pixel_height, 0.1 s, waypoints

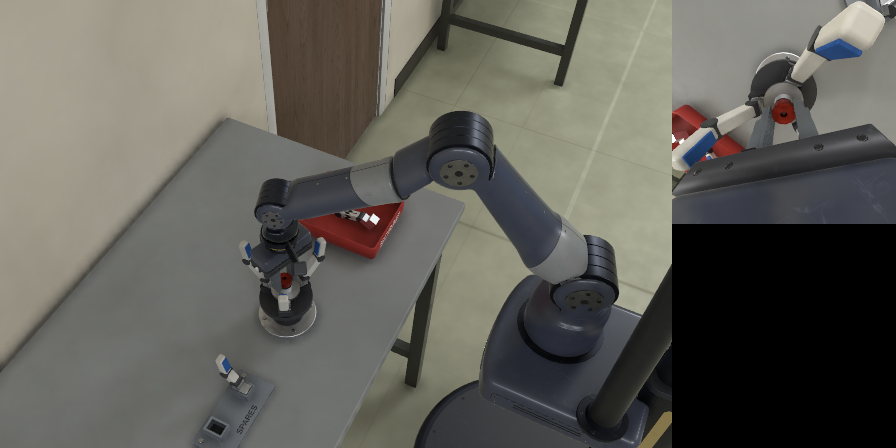R -104 1190 851, 0 100 0, -73 0 -68, 28. Camera 1315, 0 77 64, 100 0 0

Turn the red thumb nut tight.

R284278126500552500472
